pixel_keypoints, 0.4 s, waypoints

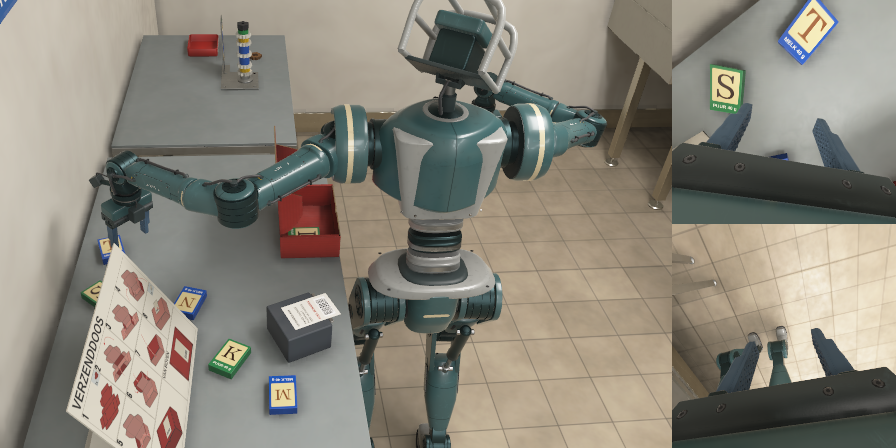R 424 -229 2077, -3 80 60, 100 -3 9, 65. L -497 29 1651, -14 74 66, 63 -45 63, 76. Base. Camera 1985, 4 -79 -61

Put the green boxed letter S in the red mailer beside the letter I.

R644333500 L263528464279561470246592468 B500500500
